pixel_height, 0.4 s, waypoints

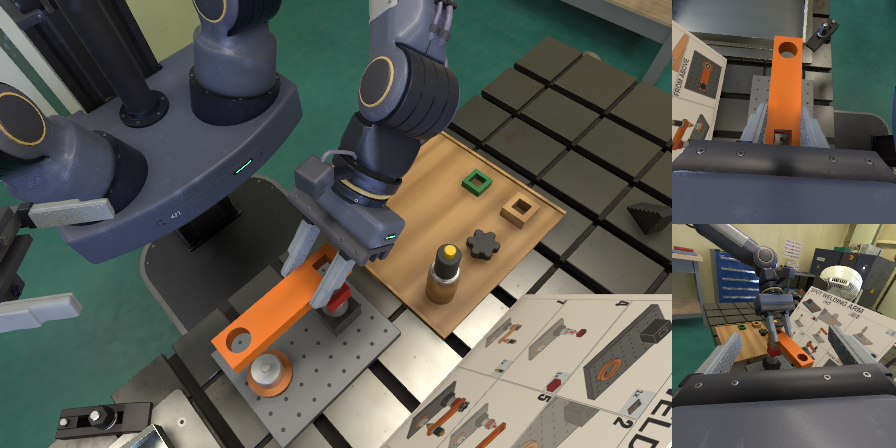R -263 340 190, 99 7 15, 16 -27 -95, 110. L -76 453 205, -50 74 -45, -67 0 74, 40. Camera 625, -8 85 52, 100 10 0

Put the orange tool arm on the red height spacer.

R081252285 L308287152499501500460
